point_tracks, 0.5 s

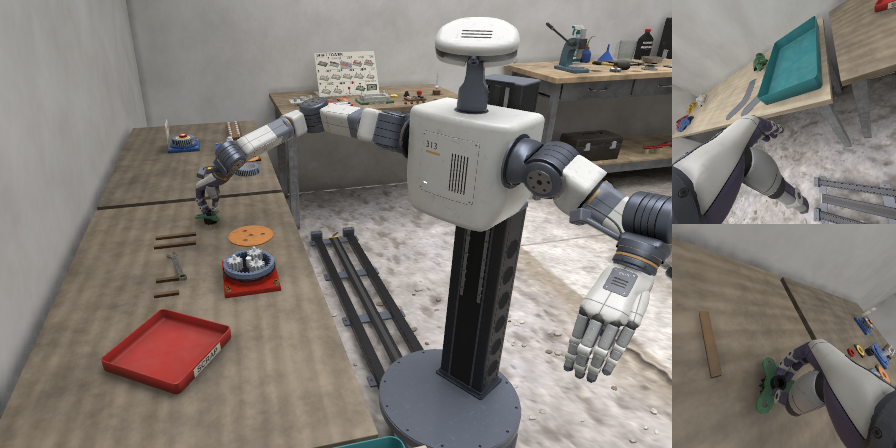R -405 -45 1616, 0 90 43, -82 -24 51, 16, tips 15 31 124, 24 63 125, 6 62 125, -10 43 56, -22 42 51. L 395 192 784, 1 90 44, 72 -31 62, 96, tips 15 12 123, 21 -106 124, 4 -106 125, -13 -107 122, -28 -104 102. Base. Camera 705, -1 -90 -44
0: (204.5, 173.7, 1.565)
1: (212.7, 210.4, 1.607)
2: (204.9, 207.8, 1.626)
3: (0.015, 0.031, 0.124)
4: (0.024, 0.063, 0.125)
5: (0.006, 0.062, 0.125)
6: (-0.010, 0.043, 0.056)
7: (-0.022, 0.042, 0.051)
10: (606.2, 281.2, 0.732)
11: (603.5, 330.4, 0.820)
12: (572.7, 364.6, 0.748)
13: (0.015, 0.012, 0.123)
14: (0.021, -0.106, 0.124)
15: (0.004, -0.106, 0.125)
16: (-0.013, -0.107, 0.122)
17: (-0.028, -0.104, 0.102)
base: (0.000, 0.000, 0.000)

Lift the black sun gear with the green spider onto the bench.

0: (204.7, 173.9, 1.565)
1: (215.1, 211.2, 1.602)
2: (203.0, 207.2, 1.631)
3: (0.015, 0.021, 0.124)
4: (0.024, 0.072, 0.125)
5: (0.006, 0.071, 0.125)
6: (-0.010, 0.041, 0.060)
7: (-0.021, 0.039, 0.055)
10: (606.4, 281.1, 0.732)
11: (603.6, 330.4, 0.820)
12: (572.8, 364.6, 0.748)
